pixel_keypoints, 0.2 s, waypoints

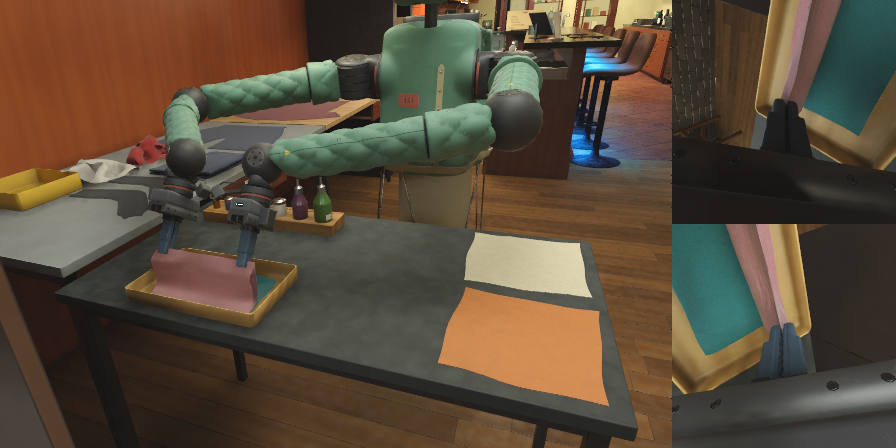R -374 54 983, -17 98 -14, -33 -19 -93, 2. L -188 76 913, -17 98 -14, 33 18 93, 2. Base. Camera 525, -5 -91 -41

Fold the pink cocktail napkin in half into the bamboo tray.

R347460515336538509332537516 L422473517412557511409555518 B500500500
